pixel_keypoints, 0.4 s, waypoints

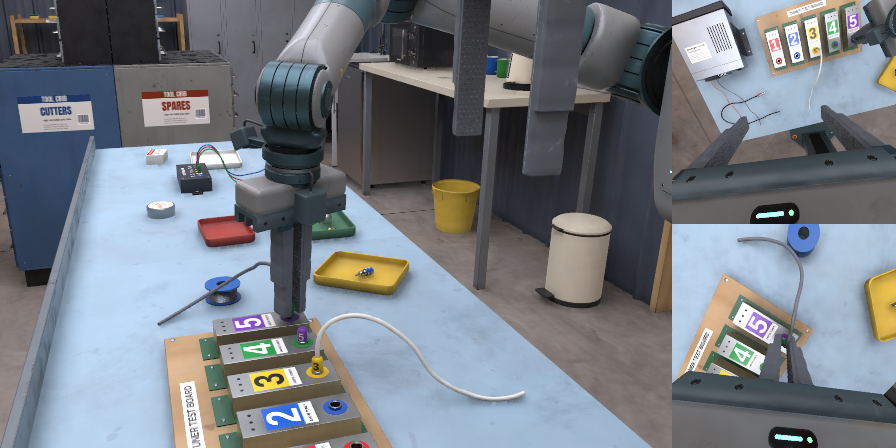R -57 98 804, -5 92 38, 76 -21 61, 10. L 128 -67 501, 0 94 33, -18 -32 93, 128. Camera 417, 0 -94 -33

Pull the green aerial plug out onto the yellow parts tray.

R455433482446574487460568479 L678131501629343501710400501
